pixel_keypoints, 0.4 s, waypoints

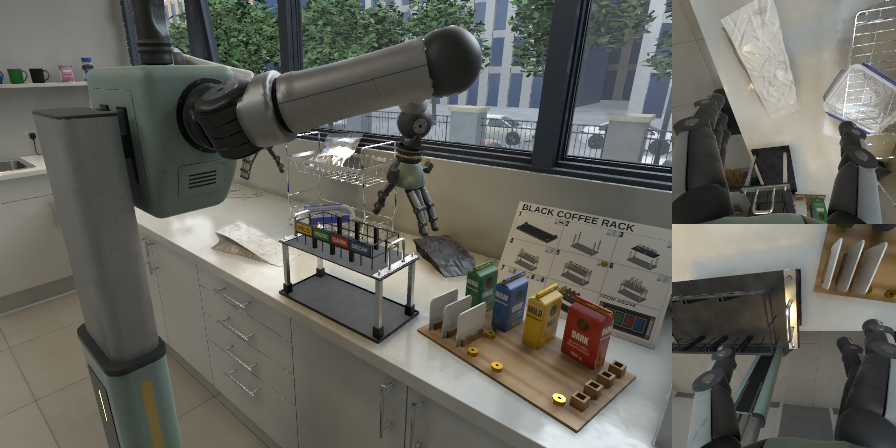R 154 -17 1043, -9 90 44, 72 36 -60, 122, tips 0 -69 147, 23 90 139, 0 70 148, -23 90 139. L -270 -195 1577, 2 94 34, 83 -20 52, 126, tips 0 76 145, 23 -74 147, 0 -74 147, -23 -74 147. Base. Camera 661, -2 -94 -34

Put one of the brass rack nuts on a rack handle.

R569416498539471502586503495t500498497i500513491m500500499r500513491 L425372500 B500500500
